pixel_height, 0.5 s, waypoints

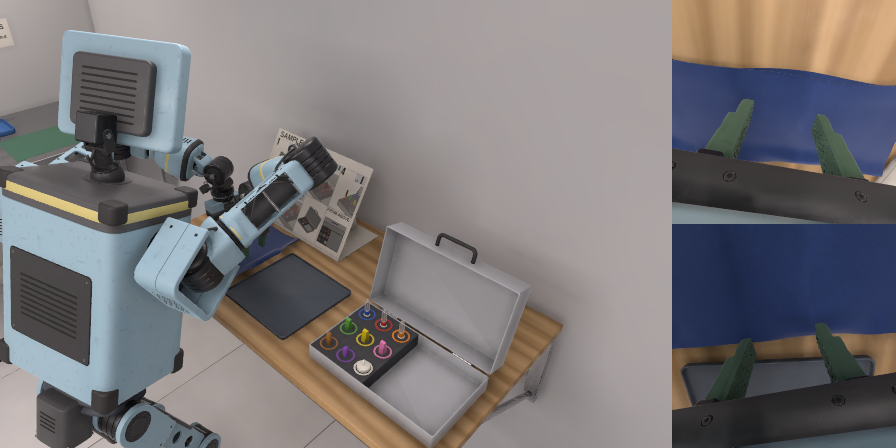R -242 961 1297, -11 99 8, 59 1 81, 60. L -325 961 1376, 7 99 -10, 78 1 63, 60. Base. Camera 1022, 0 56 83, 100 0 0

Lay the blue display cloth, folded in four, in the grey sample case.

R254258021499500500500 L231243021500500500500 B500500500
